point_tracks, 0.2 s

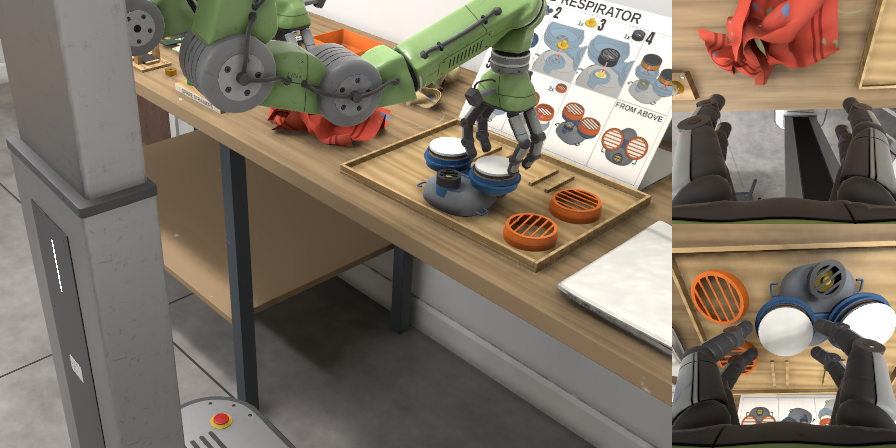R 268 -112 1403, 0 86 51, -67 -38 64, 67, tips 19 -42 146, 18 41 146, -18 41 146, -18 -41 146. L -91 -284 1603, 0 86 51, 61 40 -68, 126, tips 18 74 147, 18 -74 147, -18 -74 147, -18 74 147. Base. Camera 716, 0 -86 -51
0: (506.1, 85.5, 1.342)
1: (519.7, 163.5, 1.375)
2: (477.9, 146.1, 1.431)
3: (0.019, -0.042, 0.146)
4: (0.018, 0.041, 0.146)
5: (-0.018, 0.041, 0.146)
6: (-0.018, -0.041, 0.146)
10: (284.5, 7.6, 1.542)
11: (309.4, 82.4, 1.553)
12: (264.6, 60.3, 1.653)
13: (0.018, 0.074, 0.147)
14: (0.018, -0.074, 0.147)
15: (-0.018, -0.074, 0.147)
16: (-0.018, 0.074, 0.147)
base: (0.000, 0.000, 0.000)

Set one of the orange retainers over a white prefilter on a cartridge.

0: (526.0, 77.8, 1.331)
1: (540.0, 157.0, 1.363)
2: (495.6, 139.1, 1.421)
3: (0.019, -0.044, 0.147)
4: (0.018, 0.044, 0.146)
5: (-0.018, 0.044, 0.146)
6: (-0.018, -0.044, 0.146)
10: (284.6, 7.6, 1.542)
11: (309.4, 82.4, 1.553)
12: (264.6, 60.3, 1.653)
